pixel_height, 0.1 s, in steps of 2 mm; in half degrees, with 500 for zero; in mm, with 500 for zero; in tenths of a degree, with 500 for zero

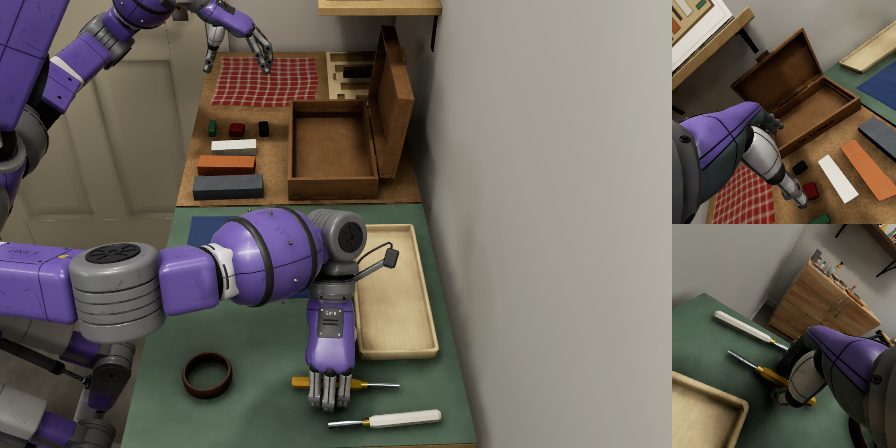R 15 769 528, 0 100 0, -5 0 -100, 35, tips 15 22 124, 21 72 126, 4 72 125, -12 73 121. L -189 602 1160, 0 100 0, -100 0 -3, 96, tips 15 12 123, 21 -106 124, 4 -106 125, -13 -107 122. Base. Camera 1634, 1 66 75, 100 -2 0

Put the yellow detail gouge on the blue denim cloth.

R337384432500500500489t500506500i500494500m500495500r500496500 L236066516 B500500500
